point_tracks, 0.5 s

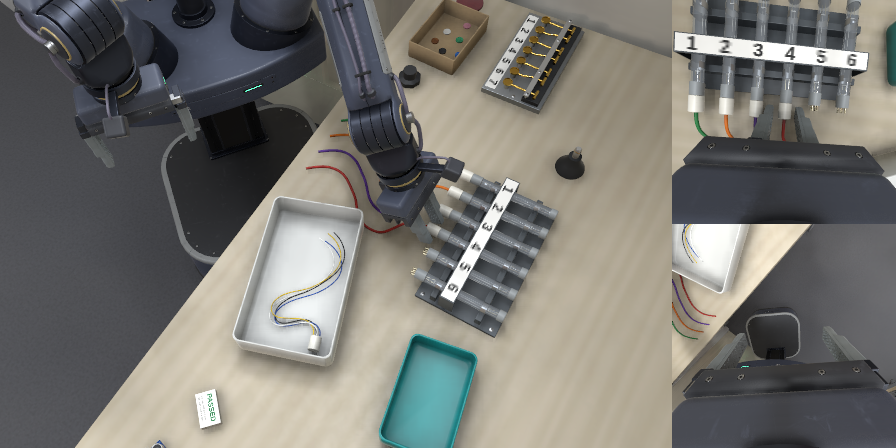R -266 -114 864, 6 48 88, -94 33 -12, 110. L 151 4 976, 41 62 67, -52 76 -39, 30. Camera 899, -6 -48 -87
0: (116.4, 85.9, 0.759)
1: (192.1, 128.6, 0.871)
2: (103.3, 157.5, 0.856)
10: (403.9, 175.7, 0.896)
11: (422.0, 237.7, 0.967)
12: (436.2, 213.8, 0.986)

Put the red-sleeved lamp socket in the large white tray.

0: (116.3, 85.9, 0.759)
1: (192.0, 128.7, 0.871)
2: (103.2, 157.6, 0.856)
10: (404.4, 176.2, 0.897)
11: (426.7, 230.9, 0.973)
12: (432.4, 221.4, 0.981)
